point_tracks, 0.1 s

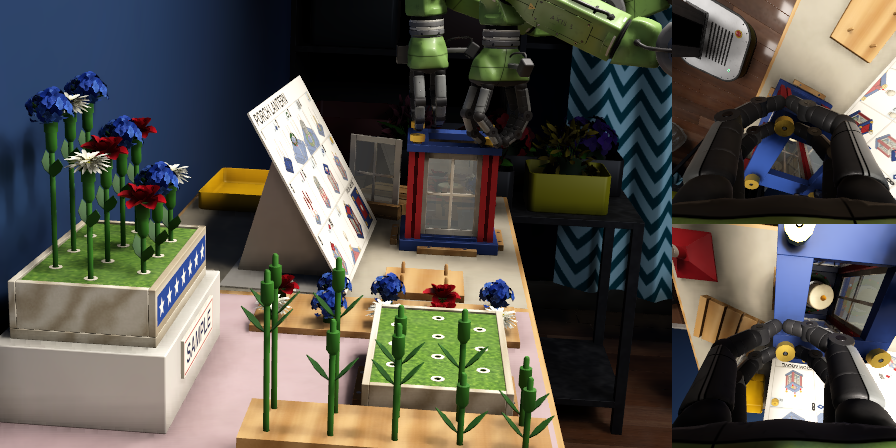R 163 -182 1977, 4 96 27, 4 27 -96, 0, tips 18 -9 144, 18 6 142, -18 19 146, -18 -16 146. L 263 -139 1836, -1 98 21, -94 6 -35, 0, tips 18 8 143, 18 -6 143, -18 -17 145, -18 18 145. Base. Camera 537, 3 -96 -26
0: (426.1, 51.5, 1.944)
1: (426.5, 118.8, 1.986)
2: (427.8, 120.8, 1.967)
3: (0.018, -0.009, 0.144)
4: (0.018, 0.006, 0.142)
5: (-0.018, 0.019, 0.146)
6: (-0.018, -0.016, 0.146)
10: (498.9, 64.6, 1.812)
11: (490.2, 138.6, 1.833)
12: (501.0, 138.2, 1.840)
13: (0.018, 0.008, 0.143)
14: (0.018, -0.006, 0.143)
15: (-0.018, -0.017, 0.145)
16: (-0.018, 0.018, 0.145)
base: (0.000, 0.000, 0.000)

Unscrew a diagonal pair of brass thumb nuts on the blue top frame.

0: (425.4, 51.4, 1.949)
1: (422.4, 118.1, 1.993)
2: (429.0, 120.0, 1.977)
5: (-0.018, 0.005, 0.142)
6: (-0.018, -0.006, 0.142)
10: (501.2, 65.6, 1.815)
11: (496.0, 140.1, 1.832)
12: (504.9, 138.0, 1.852)
13: (0.018, 0.012, 0.145)
14: (0.018, -0.012, 0.146)
15: (-0.018, -0.014, 0.145)
16: (-0.018, 0.015, 0.145)
